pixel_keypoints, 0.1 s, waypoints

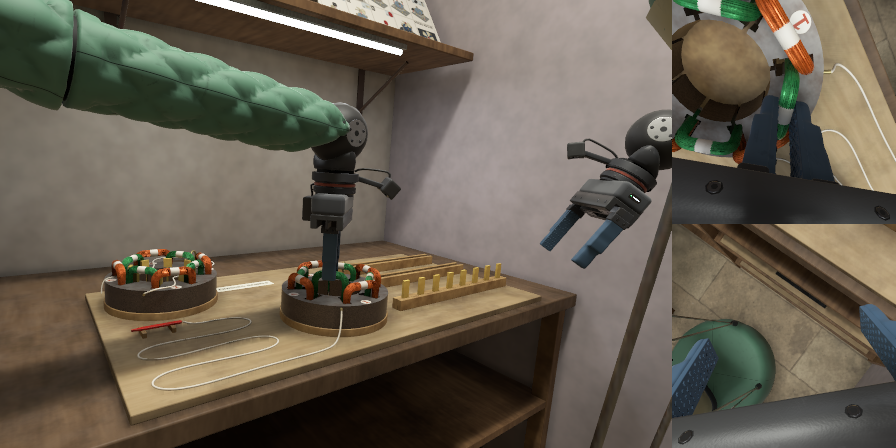R 359 40 650, -59 79 18, 10 -14 98, 110. L -9 72 640, -5 99 15, -16 14 -98, 11. Base. Camera 1115, 6 -99 -15

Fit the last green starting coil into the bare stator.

R780445499746551499709525499 L496464503492581511494576495 B500500500
